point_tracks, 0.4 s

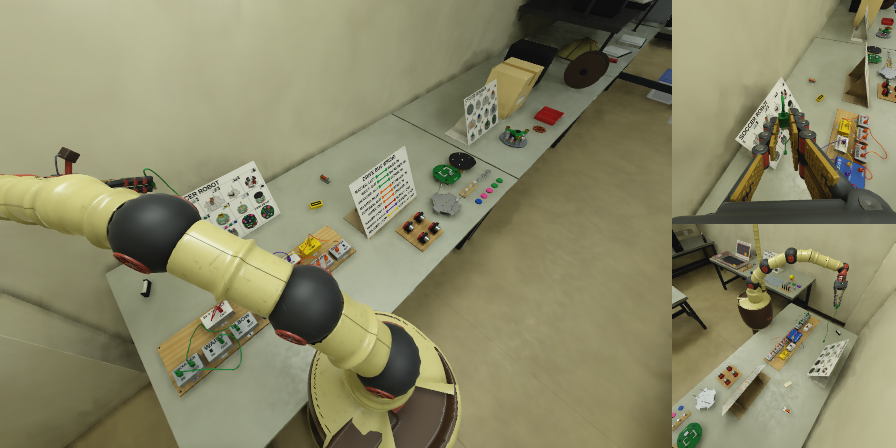R -555 -117 744, 29 -24 93, 93 28 -22, 15. Base. Camera 1074, 1 -61 -79
0: (92.6, 186.6, 0.633)
1: (136.2, 180.6, 0.748)
2: (145.6, 183.6, 0.741)
base: (0.000, 0.000, 0.000)

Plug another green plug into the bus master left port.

0: (90.0, 188.2, 0.629)
1: (136.1, 182.5, 0.743)
2: (141.6, 184.3, 0.739)
